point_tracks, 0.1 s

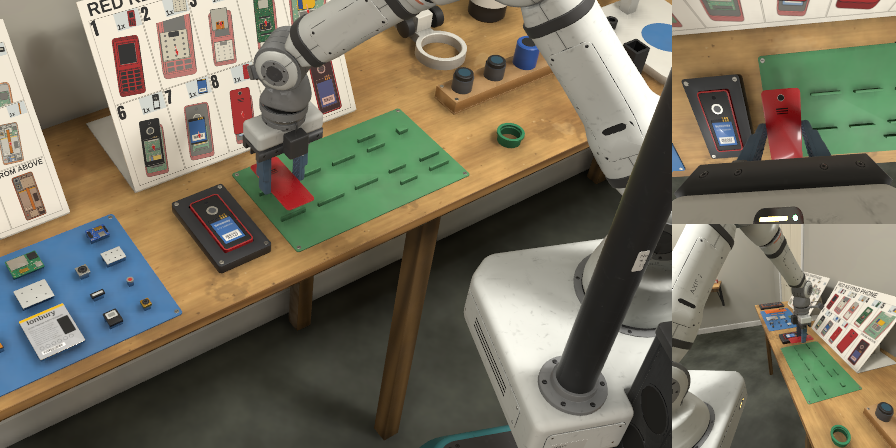R -83 -71 1494, -6 70 71, 83 -37 43, 49. Camera 1886, 6 -70 -72
0: (282.6, 116.1, 1.408)
1: (261.5, 184.8, 1.479)
2: (299.9, 169.1, 1.508)

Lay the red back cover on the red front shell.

0: (249.3, 131.4, 1.387)
1: (230.1, 200.0, 1.458)
2: (268.2, 184.5, 1.487)
